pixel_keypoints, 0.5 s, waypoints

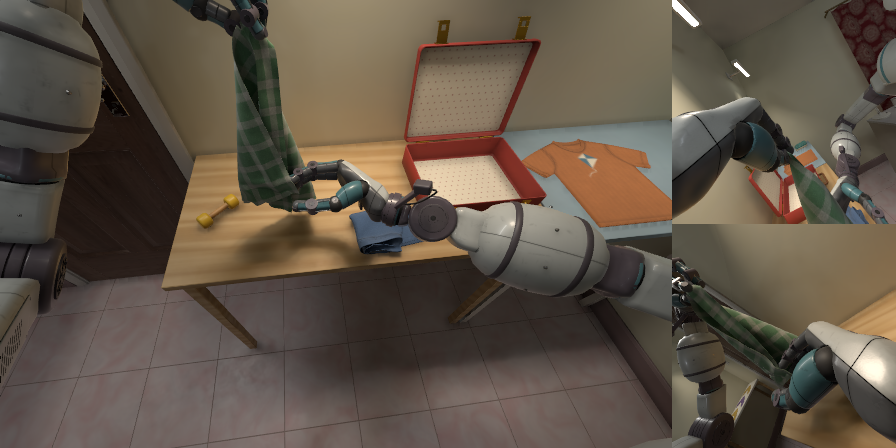R -70 -59 530, -97 23 -13, -26 -78 57, 40, tips 22 28 153, 30 88 155, 6 88 155. L -113 -265 371, 66 50 56, -75 42 52, 0, tips 21 -53 153, 32 -64 155, 5 -59 153. Base. Head -6 54. Camera 600, 0 -59 -81

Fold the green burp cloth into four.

R522433500466470500460436500t500500500i500500500m500500500 L326101500t506464483i496527487m501507496 B500500500
